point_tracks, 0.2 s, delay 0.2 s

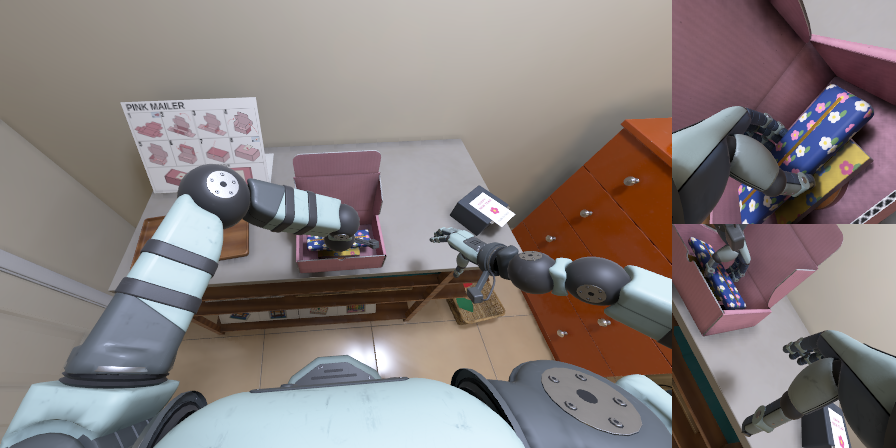R 267 77 607, -8 42 90, -39 -85 36, 81, tips 13 -11 103, 18 87 105, 3 89 106, -11 90 102. L 14 43 743, 1 56 83, 8 83 -56, 49, tips 12 -8 105, 17 -69 105, 4 -70 105, -10 -70 102. Base. Head -4 56. Camera 1496, 0 -56 -83
0: (472.5, 236.3, 0.499)
1: (455.8, 273.4, 0.589)
2: (433.1, 236.7, 0.625)
3: (0.013, -0.011, 0.103)
4: (0.018, 0.087, 0.105)
5: (0.003, 0.089, 0.106)
6: (-0.011, 0.090, 0.102)
10: (340.0, 213.8, 0.643)
11: (340.7, 247.7, 0.723)
12: (338.8, 227.8, 0.762)
13: (0.012, -0.008, 0.105)
14: (0.017, -0.069, 0.105)
15: (0.004, -0.070, 0.105)
16: (-0.010, -0.070, 0.102)
base: (0.000, 0.000, 0.000)
head: (-0.070, 0.976)

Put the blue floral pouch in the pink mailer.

0: (472.4, 236.2, 0.499)
1: (455.9, 273.3, 0.589)
2: (433.1, 236.6, 0.625)
3: (0.013, -0.010, 0.104)
4: (0.018, 0.089, 0.105)
5: (0.003, 0.089, 0.105)
10: (339.2, 214.2, 0.643)
11: (339.9, 245.9, 0.727)
12: (338.3, 230.2, 0.758)
13: (0.014, -0.035, 0.100)
14: (0.016, -0.054, 0.103)
15: (0.003, -0.063, 0.104)
16: (-0.010, -0.067, 0.102)
